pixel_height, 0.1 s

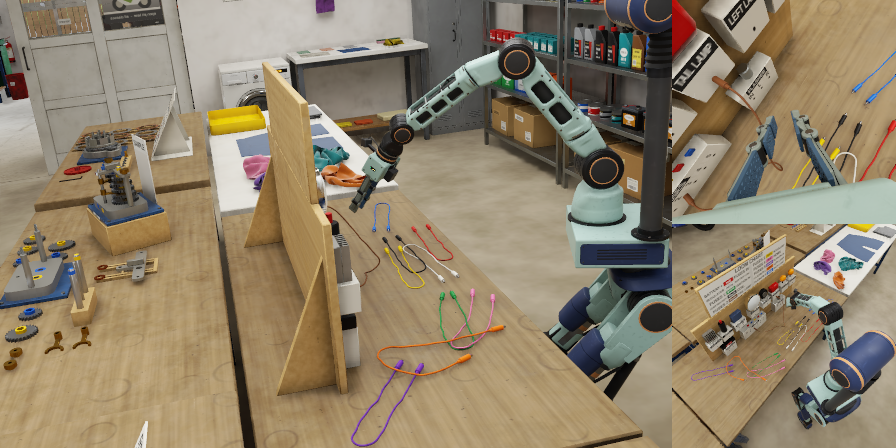R 3 674 1999, -48 82 30, 54 1 84, 28. Base. Camera 855, -3 34 94, 100 10 0

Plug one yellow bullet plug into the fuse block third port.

R363206166501519500500 B500500500
